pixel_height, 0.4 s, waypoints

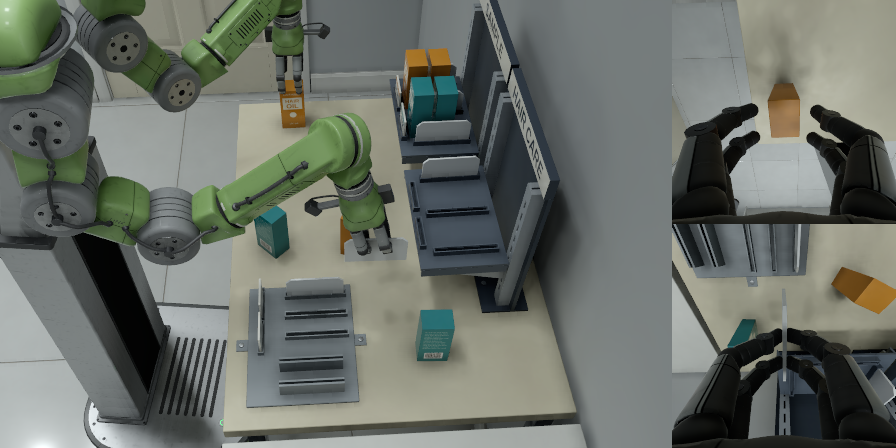R 63 956 736, 25 97 1, -5 0 100, 0, tips 18 -6 146, 18 7 146, -18 7 146, -18 -6 145. L -109 1022 1263, 0 100 0, 0 0 -100, 57, tips 18 37 147, 18 -37 146, -18 -37 146, -18 36 147. Base. Camera 1158, -1 78 63, 100 1 0

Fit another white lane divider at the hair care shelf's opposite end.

R432228230500499498500t500531479i500458467m500459467r500541468 L290077136500500500501t500500500i500501501m500500500r500500500 B500500500
